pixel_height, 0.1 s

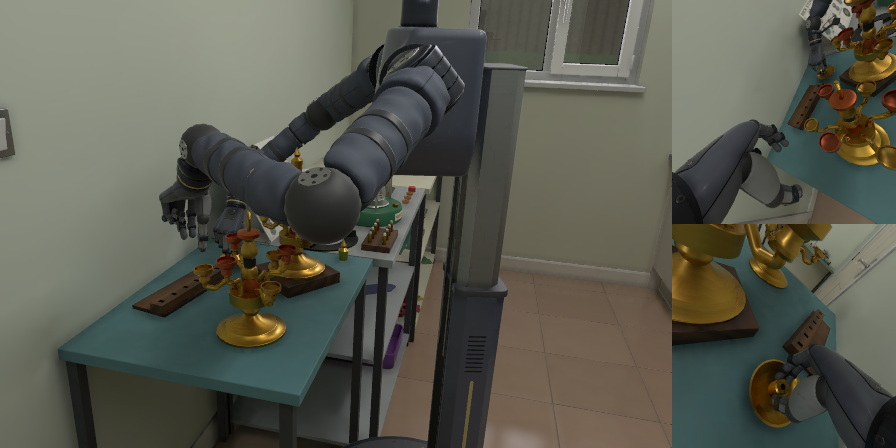R -276 629 1507, 0 100 0, -21 0 -98, 18, tips 15 30 124, 24 63 125, 6 63 125, -10 40 61, -21 40 55. L -257 381 994, -1 100 0, 55 0 -83, 58, tips 15 -10 125, 23 -83 126, 6 -83 125, -10 -40 66, -22 -39 59. Base. Camera 656, 1 33 94, 100 -3 0

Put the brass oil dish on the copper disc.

R234253031500500500485t501514496i499493498m500495498r500501497l500500498 L194237274500500500501t500500500i500500500m500500500r500500500l500500500 B500500500
